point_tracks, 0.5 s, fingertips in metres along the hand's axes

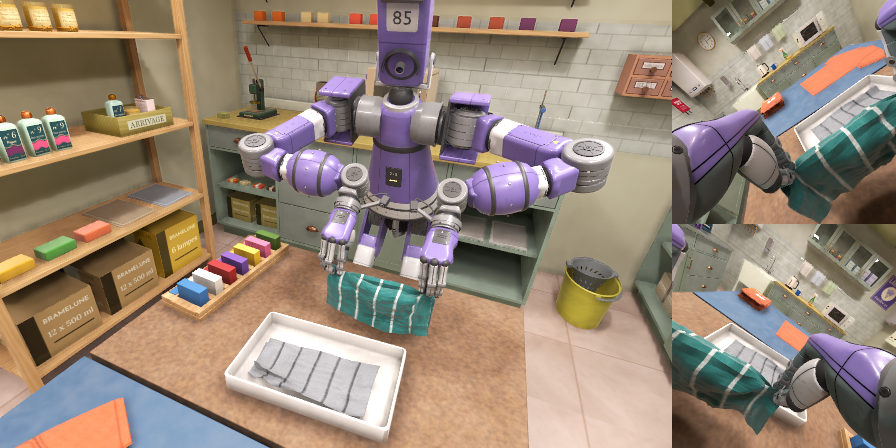R 4 105 849, -12 96 25, -34 20 -92, 1, tips 15 36 125, 22 51 126, 4 53 126, -13 47 122. L 192 143 791, -12 96 25, 34 -19 92, 0, tips 15 -34 124, 21 -44 123, 4 -46 125, -13 -47 122. Base. Camera 1449, 4 -88 -46
0: (343.2, 218.6, 0.819)
1: (338.3, 266.7, 0.859)
2: (335.2, 269.6, 0.840)
3 thumb: (0.015, 0.036, 0.125)
4 index: (0.022, 0.051, 0.126)
5 middle: (0.004, 0.053, 0.126)
6 ring: (-0.013, 0.047, 0.122)
10: (433.8, 236.4, 0.761)
11: (423.9, 287.4, 0.800)
12: (422.8, 290.7, 0.782)
13 thumb: (0.015, -0.034, 0.124)
14 index: (0.021, -0.044, 0.123)
15 middle: (0.004, -0.046, 0.125)
16 ring: (-0.013, -0.047, 0.122)
base: (0.000, 0.000, 0.000)

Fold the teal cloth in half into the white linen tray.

0: (306.9, 231.0, 0.813)
1: (301.2, 281.2, 0.841)
2: (297.9, 283.4, 0.822)
3 thumb: (0.016, 0.046, 0.122)
4 index: (0.021, 0.047, 0.125)
5 middle: (0.004, 0.050, 0.124)
10: (396.0, 249.0, 0.759)
11: (386.9, 302.1, 0.786)
12: (385.3, 305.0, 0.767)
13 thumb: (0.015, -0.037, 0.123)
15 middle: (0.004, -0.045, 0.125)
16 ring: (-0.013, -0.048, 0.122)
